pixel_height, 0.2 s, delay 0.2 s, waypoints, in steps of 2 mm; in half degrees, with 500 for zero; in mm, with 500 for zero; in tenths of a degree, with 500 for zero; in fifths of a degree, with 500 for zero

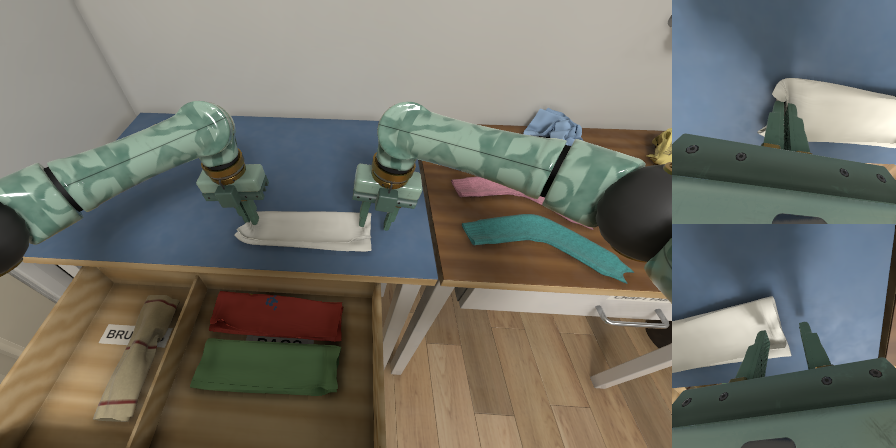R 77 463 394, -11 99 1, 99 11 -10, 38. L -175 475 414, 12 99 -1, 99 -12 -8, 3. Base. Head 5 50. Camera 1279, 0 77 64, 100 0 0

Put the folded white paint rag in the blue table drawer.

R372218411500499500500 L250217402500500500501 B500500500
